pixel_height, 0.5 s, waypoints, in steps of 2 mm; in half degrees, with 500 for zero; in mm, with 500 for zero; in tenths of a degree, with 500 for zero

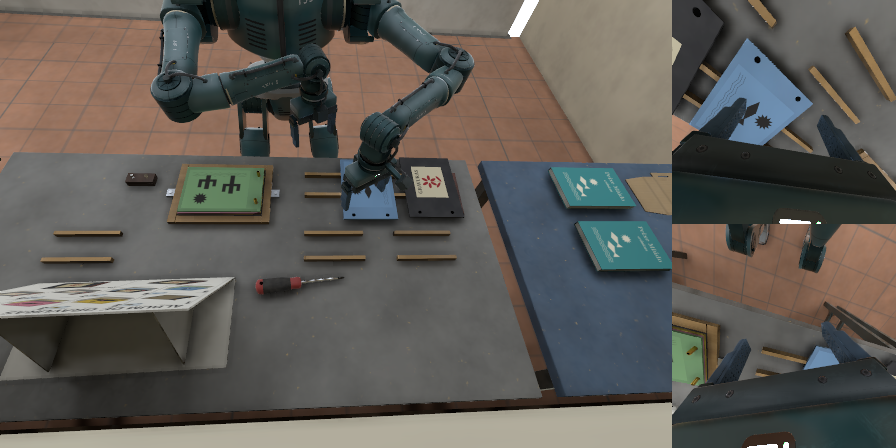R -17 640 673, 1 100 -2, 84 0 55, 100. L 114 641 473, 0 100 2, -83 0 -55, 100. Base. Camera 1583, 6 85 52, 100 -7 0

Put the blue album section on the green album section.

R312134471 L363195471 B491585419
